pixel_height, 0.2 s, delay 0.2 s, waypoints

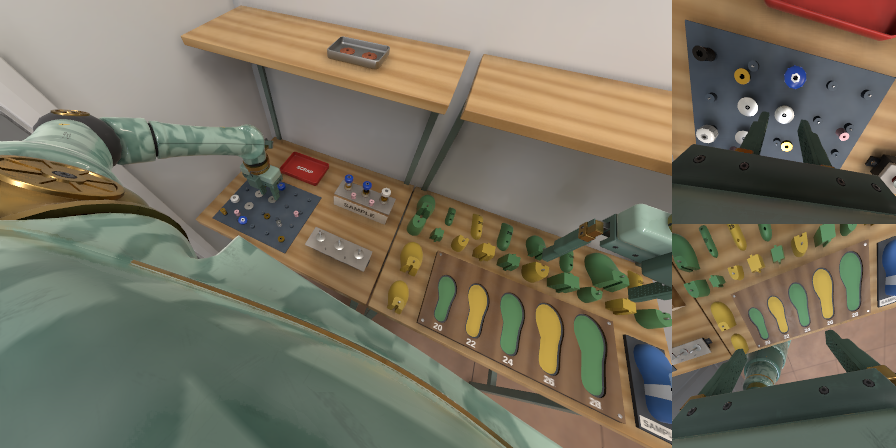R 402 340 114, 0 100 0, 84 0 -54, 110. L -220 588 468, 0 100 1, 90 0 -44, 41. Base. Head 32 59. Camera 632, 0 86 51, 100 0 0

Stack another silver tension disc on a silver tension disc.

R592272292 L271196023500501501500 B500500500
